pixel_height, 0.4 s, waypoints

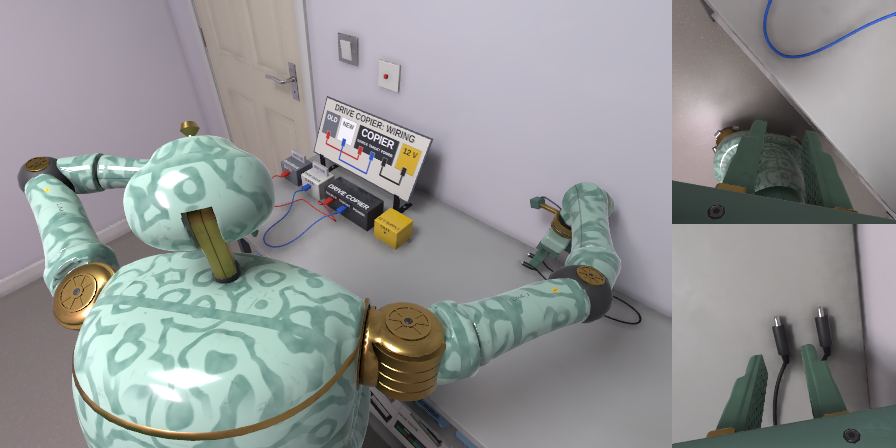R 487 731 621, -13 98 13, 68 -1 73, 30. L -263 642 666, 23 96 14, 96 -21 -19, 30. Base. Camera 779, -4 68 73, 100 5 0

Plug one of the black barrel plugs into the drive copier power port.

R531264014501501500500 L246231137 B500500500
